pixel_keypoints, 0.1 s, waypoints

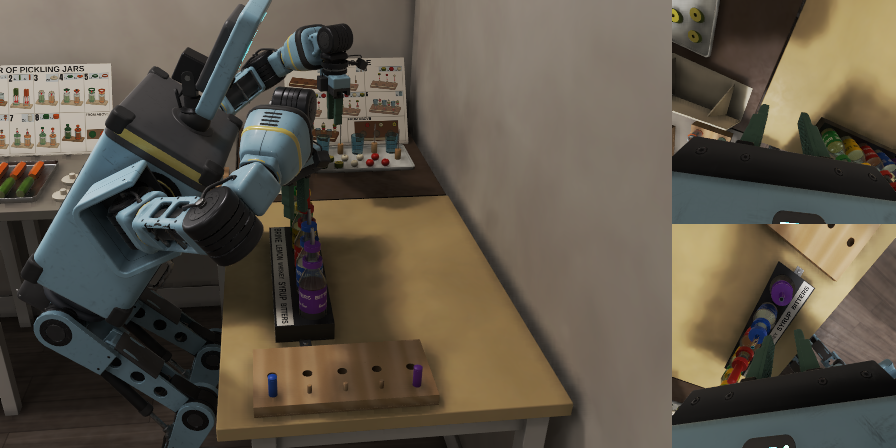R -79 -30 1370, -1 89 46, -62 36 -70, 29. L -4 -286 1865, -1 89 45, 33 43 -84, 42. Base. Camera 861, 1 -89 -46

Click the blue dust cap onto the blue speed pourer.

R450452452460531454443546453 L498274500 B500500500
